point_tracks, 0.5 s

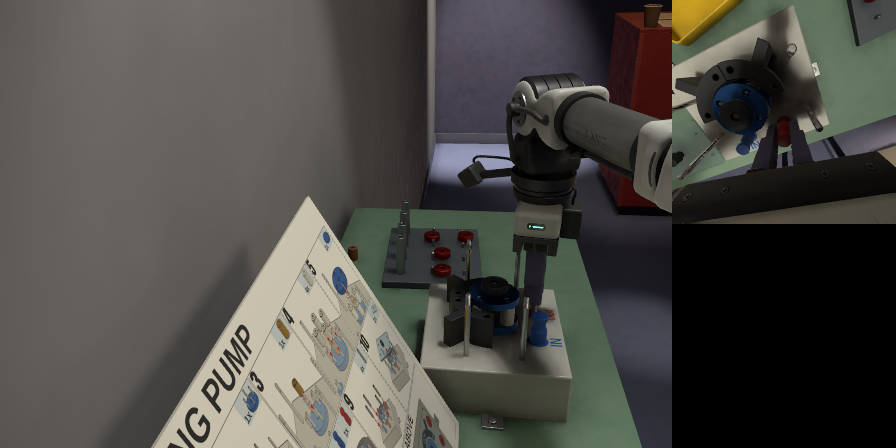R 238 78 801, 5 91 40, 35 -39 85, 17. Base. Camera 1348, -5 -91 -40
0: (540.6, 195.2, 0.753)
1: (531.4, 295.6, 0.786)
2: (534.3, 280.9, 0.817)
base: (0.000, 0.000, 0.000)

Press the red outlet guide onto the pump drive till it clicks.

0: (540.2, 200.2, 0.756)
1: (531.8, 296.8, 0.795)
2: (533.2, 288.9, 0.812)
